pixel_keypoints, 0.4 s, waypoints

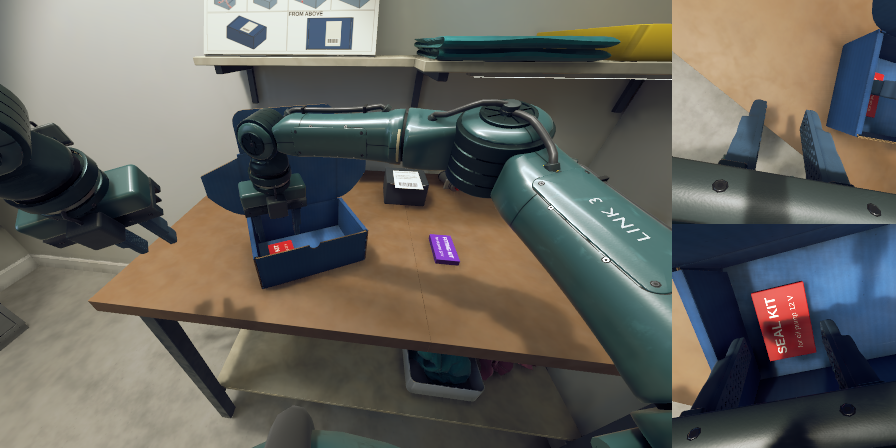R -118 16 508, -5 72 69, 93 -21 29, 61. L -268 23 358, -1 45 89, 92 -35 18, 30. Base. Head -9 36. Camera 392, 0 -81 -59

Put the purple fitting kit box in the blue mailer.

R466398431443488435494473449 L243453501336513500301531500 B500500500
